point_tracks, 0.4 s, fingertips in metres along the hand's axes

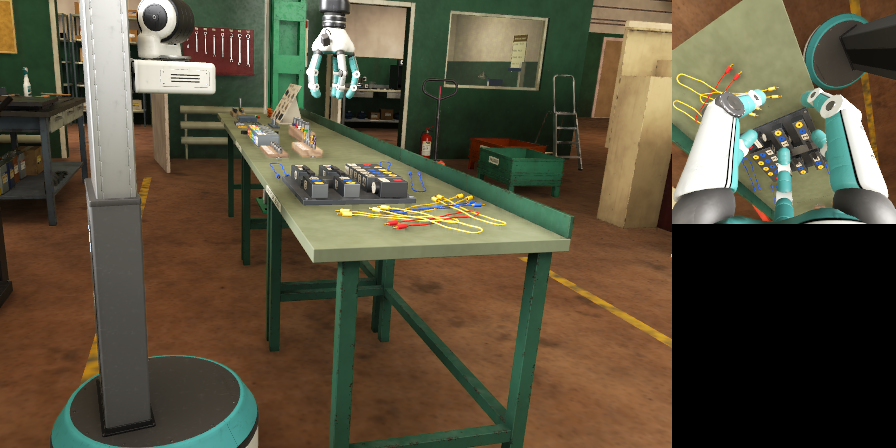R -12 -342 1456, -5 96 26, -42 -26 87, 79, tips 0 -48 152, 44 -14 152, 27 38 152, -27 38 152, -44 -14 152. Base. Camera 1259, 4 -96 -26
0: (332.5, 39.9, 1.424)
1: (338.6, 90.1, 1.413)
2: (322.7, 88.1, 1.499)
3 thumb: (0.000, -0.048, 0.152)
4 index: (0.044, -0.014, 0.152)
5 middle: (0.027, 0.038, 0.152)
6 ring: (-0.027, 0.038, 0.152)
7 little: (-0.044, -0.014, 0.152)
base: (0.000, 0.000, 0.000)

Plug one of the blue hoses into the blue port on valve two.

0: (332.4, 39.9, 1.424)
1: (335.5, 89.7, 1.429)
2: (325.5, 88.4, 1.483)
3 thumb: (0.000, -0.037, 0.147)
4 index: (0.017, -0.006, 0.148)
5 middle: (0.015, 0.021, 0.147)
6 ring: (-0.015, 0.021, 0.147)
7 little: (-0.017, -0.006, 0.148)
